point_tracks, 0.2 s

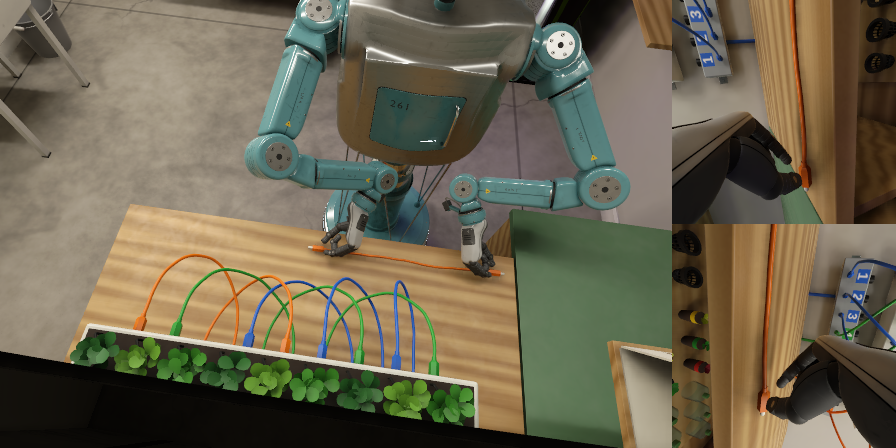R -22 56 1024, -79 38 48, 15 88 -44, 7, tips 15 31 124, 15 63 125, 6 44 75. L 389 113 1012, 68 59 43, 42 -80 43, 7, tips 15 -31 124, 15 -62 125, 6 -44 74. Base. Camera 975, 3 -44 -90
0: (364.9, 227.6, 0.966)
1: (325.6, 240.1, 1.030)
2: (327.1, 249.8, 1.018)
3: (0.015, 0.031, 0.124)
4: (0.015, 0.063, 0.125)
5: (0.006, 0.044, 0.075)
10: (462.3, 240.4, 0.960)
11: (489.4, 262.8, 1.018)
12: (486.7, 271.8, 1.006)
13: (0.015, -0.031, 0.124)
14: (0.015, -0.062, 0.125)
15: (0.006, -0.044, 0.074)
base: (0.000, 0.000, 0.000)

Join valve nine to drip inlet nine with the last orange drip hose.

0: (366.3, 231.1, 0.985)
1: (325.5, 242.2, 1.042)
2: (327.0, 251.9, 1.029)
3: (0.015, 0.030, 0.124)
4: (0.015, 0.063, 0.126)
5: (0.006, 0.044, 0.074)
10: (457.0, 242.7, 0.980)
11: (487.2, 264.4, 1.029)
12: (484.5, 273.2, 1.018)
13: (0.015, -0.031, 0.125)
